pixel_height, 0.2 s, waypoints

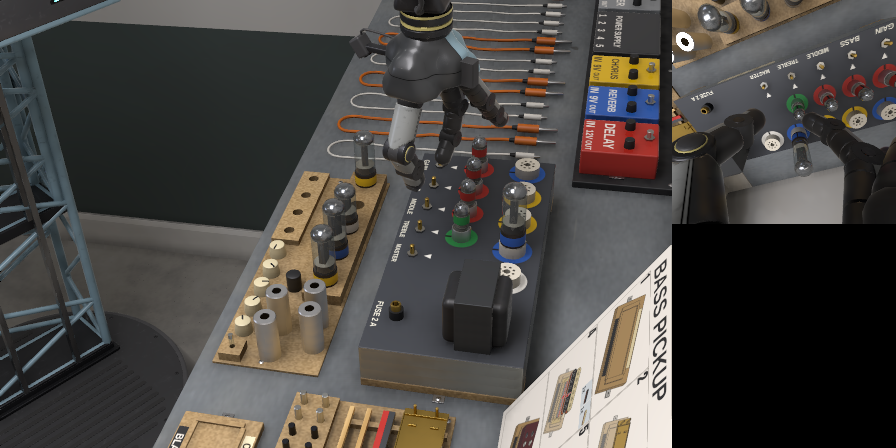R 70 692 1061, 1 100 -1, 60 0 80, 40, tips 0 -33 176, 30 122 159, 0 31 178, -30 120 161. Camera 867, -4 59 80, 100 7 0

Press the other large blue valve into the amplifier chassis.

R385160167501513501501t500500500i500502498m500500500r500503497
